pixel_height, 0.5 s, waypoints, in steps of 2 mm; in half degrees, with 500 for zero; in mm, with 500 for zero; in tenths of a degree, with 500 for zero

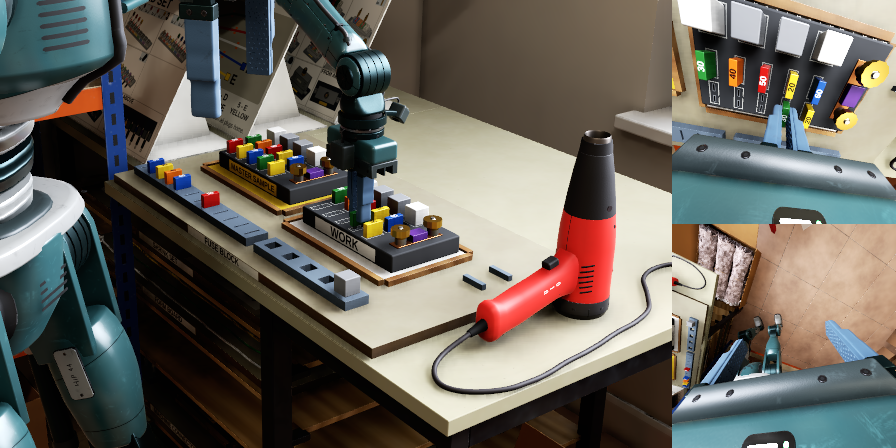R -77 242 844, 0 100 0, -26 0 -96, 110. L 41 635 1517, -1 100 0, 58 1 -81, 8. Base. Camera 1491, 0 40 92, 100 -1 0

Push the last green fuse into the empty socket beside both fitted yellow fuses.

R234078624 L358218422500500500492 B500500500
